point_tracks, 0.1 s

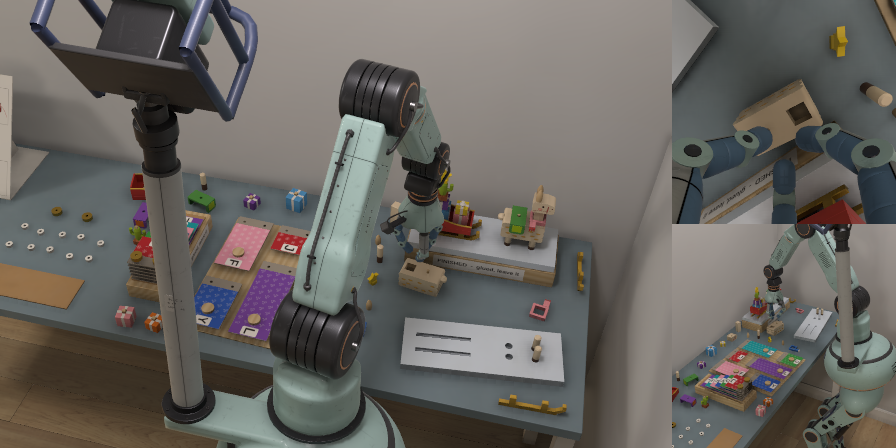R 174 55 1733, 1 73 69, -10 -68 72, 22, tips 0 -19 146, 16 9 146, -16 10 147. Base. Camera 1354, -1 -72 -70
0: (420.7, 206.8, 1.651)
1: (419.0, 255.8, 1.718)
2: (415.6, 242.0, 1.748)
3: (0.000, -0.019, 0.146)
4: (0.016, 0.009, 0.146)
5: (-0.016, 0.010, 0.147)
base: (0.000, 0.000, 0.000)

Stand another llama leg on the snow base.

0: (398.9, 195.3, 1.686)
1: (397.6, 243.5, 1.754)
2: (394.4, 230.1, 1.784)
3: (0.000, -0.018, 0.146)
5: (-0.016, 0.009, 0.147)
